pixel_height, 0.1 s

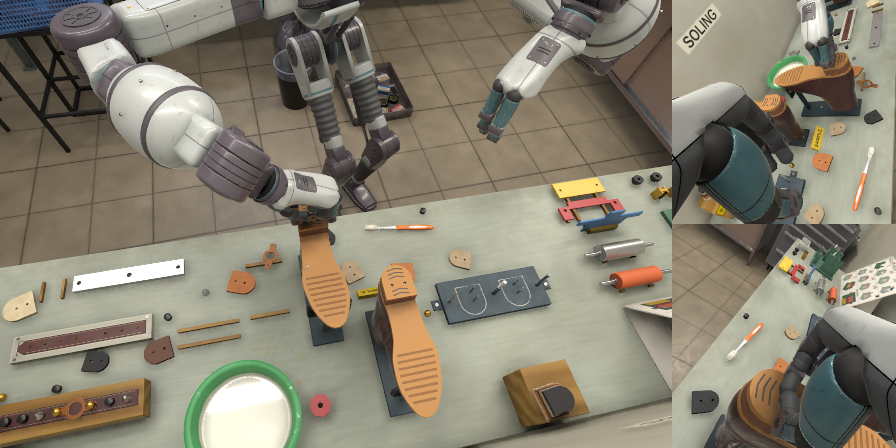R -21 687 415, 1 100 0, 98 -1 19, 0, tips 24 48 131, 29 63 132, 9 55 79. L 316 534 545, -1 100 0, 65 0 76, 31, tips 22 -32 153, 29 -83 155, 5 -84 154. Base. Camera 909, 3 86 51, 100 -3 0

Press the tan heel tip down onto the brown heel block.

R311219225500500501508t500488502i497516503m500499509 L496121373500500500499t500500500i500500500m500499500 B500500500
